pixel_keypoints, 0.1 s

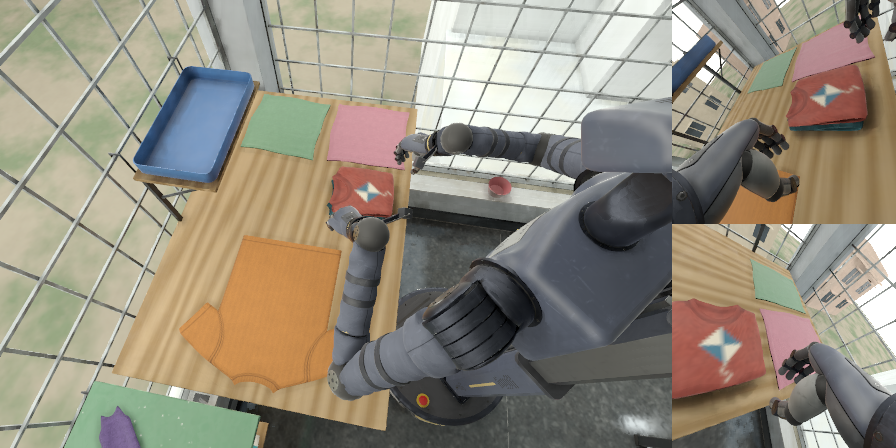R 213 -175 1021, 2 46 89, -64 -67 37, 35, tips 15 22 124, 21 72 125, 4 72 125, -12 73 122, -27 75 109. L 41 23 923, 2 46 89, 47 78 -41, 40, tips 15 -19 124, 21 -74 125, 4 -75 125, -12 -75 122, -27 -77 109. Base. Camera 934, -2 -46 -89

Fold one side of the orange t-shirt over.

R577370500577421498562402501t500500500i500499500m500500500r500500500l500500500 L515480500518523502510500498t500500499i500501500m500501499r500501500l500500500 B500500572
